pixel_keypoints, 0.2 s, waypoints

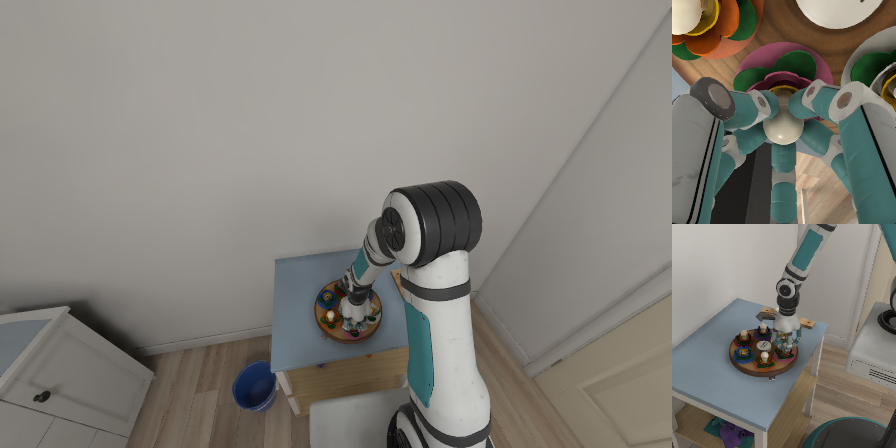R 67 356 823, 0 77 63, 93 24 -28, 22, tips 0 -19 146, 18 -6 146, 11 15 146, -12 16 146, -19 -7 146. Base. Camera 873, 0 -77 -63

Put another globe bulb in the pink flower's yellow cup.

R519616501515639502519647498t500506497i492503496m494493495r504492496l508502496 B500500500
